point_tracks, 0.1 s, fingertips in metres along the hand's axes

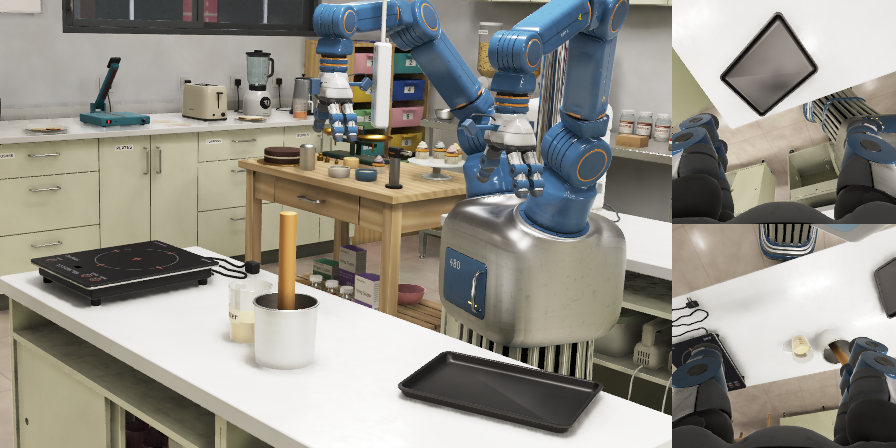R -10 -201 2036, -4 98 21, 39 21 -89, 115, tips 0 -72 116, 15 70 117, -15 70 117. L 294 -78 1692, -4 98 21, -39 -21 89, 115, tips 0 72 116, 15 -71 117, -15 -71 117. Camera 650, 4 -98 -21
0: (332.4, 68.5, 2.011)
1: (318.1, 122.7, 2.097)
2: (343.3, 130.6, 1.976)
3 thumb: (0.000, -0.072, 0.116)
4 index: (0.015, 0.070, 0.117)
5 middle: (-0.015, 0.070, 0.117)
10: (510.1, 108.8, 1.666)
11: (484.2, 171.7, 1.752)
12: (527.0, 184.9, 1.632)
13 thumb: (0.000, 0.072, 0.116)
14 index: (0.015, -0.071, 0.117)
15 middle: (-0.015, -0.071, 0.117)

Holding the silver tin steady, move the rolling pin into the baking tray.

0: (332.2, 68.6, 2.011)
1: (317.9, 122.9, 2.096)
2: (343.1, 130.8, 1.976)
10: (509.8, 109.0, 1.666)
11: (484.0, 172.0, 1.752)
12: (526.8, 185.1, 1.632)
14 index: (0.015, -0.070, 0.117)
15 middle: (-0.015, -0.070, 0.117)
